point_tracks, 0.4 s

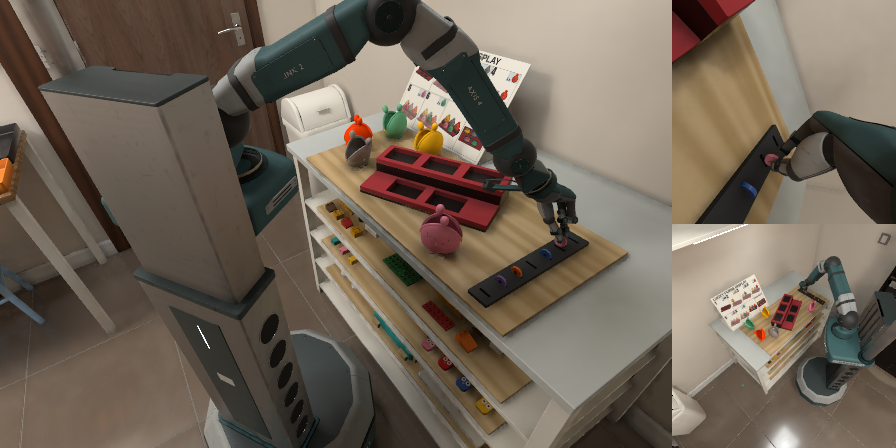R 487 25 826, 28 93 23, 86 -35 37, 0, tips 16 42 124, 18 56 126, 6 45 63. Base. Camera 1440, -9 -77 -63
0: (552.3, 181.3, 0.799)
1: (557.7, 236.3, 0.823)
2: (563.7, 232.9, 0.830)
3: (0.016, 0.042, 0.124)
4: (0.018, 0.056, 0.126)
5: (0.006, 0.045, 0.063)
base: (0.000, 0.000, 0.000)

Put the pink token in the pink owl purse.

0: (548.2, 146.3, 0.738)
1: (547.2, 206.5, 0.772)
2: (554.7, 203.6, 0.778)
3: (0.017, 0.055, 0.119)
4: (0.019, 0.042, 0.121)
